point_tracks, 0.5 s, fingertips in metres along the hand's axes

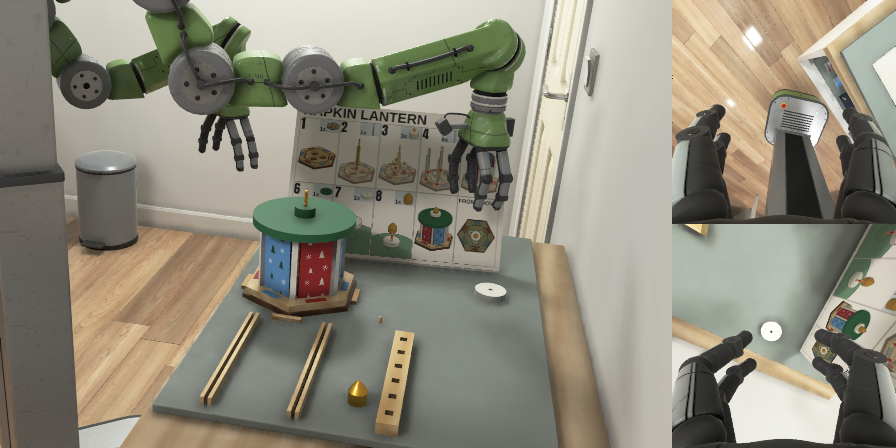R 243 -53 1405, -7 93 37, -34 -37 87, 69, tips 19 -43 147, 18 42 147, -18 43 147, -18 -43 147. L -238 -151 1766, -7 93 37, 65 32 -69, 126, tips 18 74 147, 18 -74 147, -18 -74 147, -18 74 147. Base. Camera 657, 7 -93 -37
0: (484.1, 126.0, 1.361)
1: (487.3, 201.7, 1.366)
2: (462.4, 184.4, 1.444)
3 thumb: (0.019, -0.043, 0.147)
4 index: (0.018, 0.042, 0.147)
5 middle: (-0.018, 0.043, 0.147)
6 ring: (-0.018, -0.043, 0.147)
10: (227.5, 100.1, 1.722)
11: (245.8, 163.0, 1.716)
12: (208.4, 145.3, 1.816)
13 thumb: (0.018, 0.074, 0.147)
14 index: (0.018, -0.074, 0.147)
15 middle: (-0.018, -0.074, 0.147)
16 ring: (-0.018, 0.074, 0.147)
base: (0.000, 0.000, 0.000)

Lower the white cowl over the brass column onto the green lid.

0: (498.7, 195.8, 1.387)
1: (502.0, 269.8, 1.393)
2: (476.8, 249.3, 1.470)
4 index: (0.018, 0.043, 0.147)
10: (227.9, 100.2, 1.722)
11: (246.2, 163.0, 1.716)
12: (208.7, 145.4, 1.816)
